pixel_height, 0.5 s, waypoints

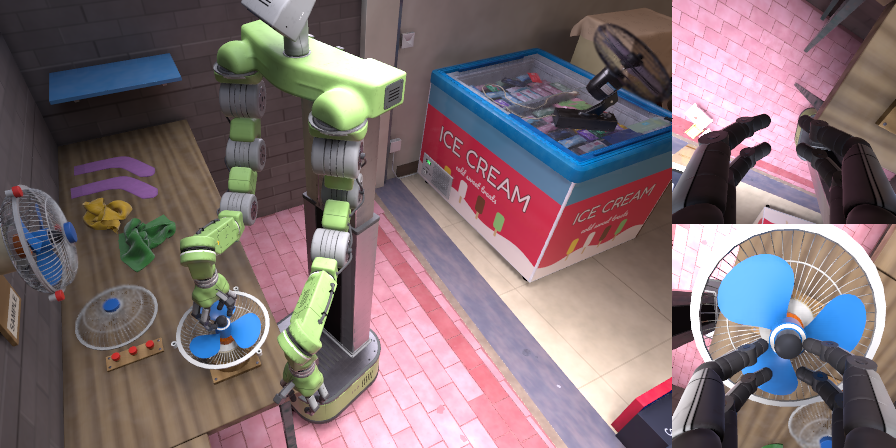R -325 1015 735, 0 100 1, -61 1 -79, 38, tips 19 -25 146, 18 29 146, -18 22 145, -18 -22 145. L -78 1072 528, 0 100 1, -78 -1 63, 30, tips 18 23 147, 18 -23 147, -18 -23 146, -18 23 147. Base. Camera 1196, 0 68 74, 100 0 0

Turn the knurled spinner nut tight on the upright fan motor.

R214318182500409500498t500499500i500497500m500504501r500496501 L304397125500500500501t500500500i500500500m500500500r500500500 B500500500
